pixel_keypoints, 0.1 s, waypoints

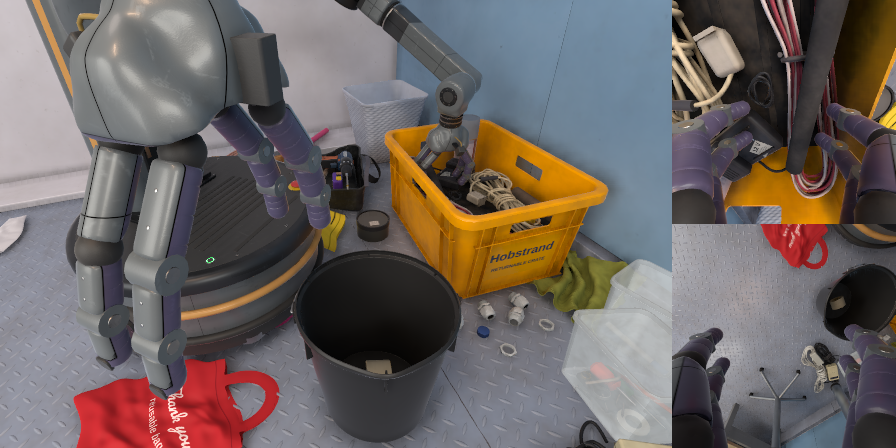R -74 30 291, 5 83 56, 45 -52 73, 151, tips 22 -87 176, 22 87 176, -22 87 176, -22 -87 176. L 315 -136 1191, 4 76 65, -99 14 -9, 97, tips 22 63 176, 22 -53 176, -22 -53 176, -22 54 176. Camera 751, -5 -83 -56

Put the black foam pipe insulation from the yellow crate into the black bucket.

R360312502t500500500i500500500m500500500r500500500 L609379495587434498618430496t500490500i500512500m500512500r500488500
